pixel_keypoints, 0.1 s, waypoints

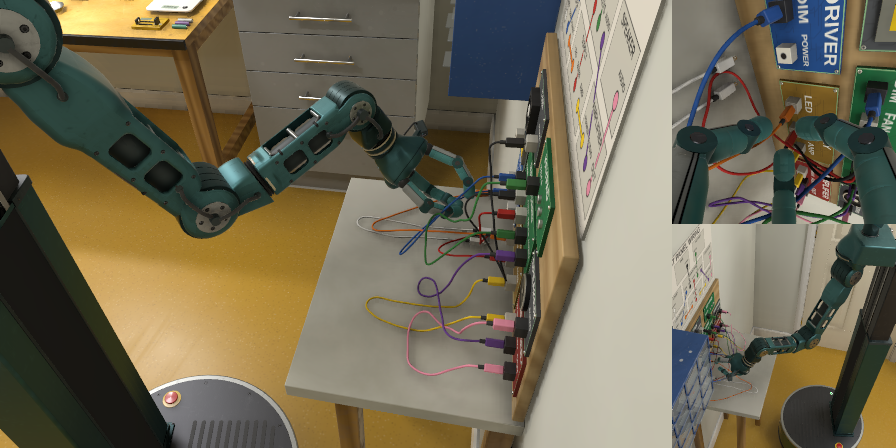R 203 -38 945, 81 59 1, 8 -9 -99, 23, tips 0 -20 153, 17 10 152, -18 10 152. Camera 746, -6 -72 -69

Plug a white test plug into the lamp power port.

R544386517598447527605446523i500500500m500499500
